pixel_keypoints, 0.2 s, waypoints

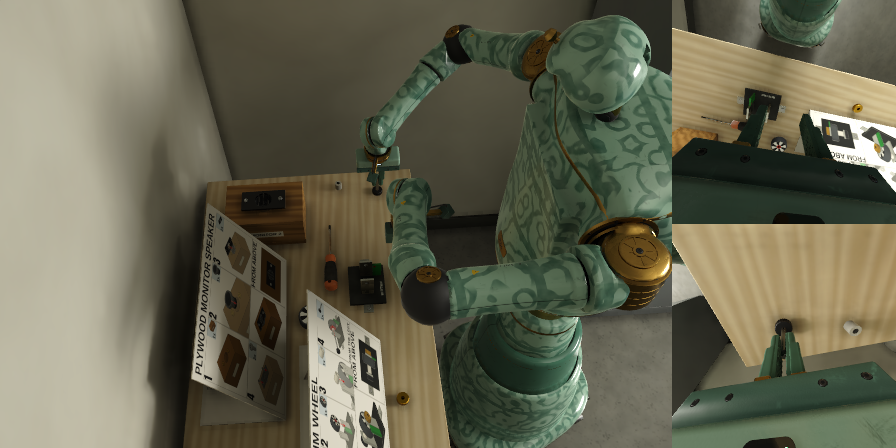R 112 -119 1760, 5 51 86, -100 6 2, 7. L 153 71 1428, 5 58 81, 4 81 -59, 46. Base. Camera 1415, -5 -58 -81

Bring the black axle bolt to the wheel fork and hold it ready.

R540393498543432498536433498 L571499500570565502566526501 B500500500
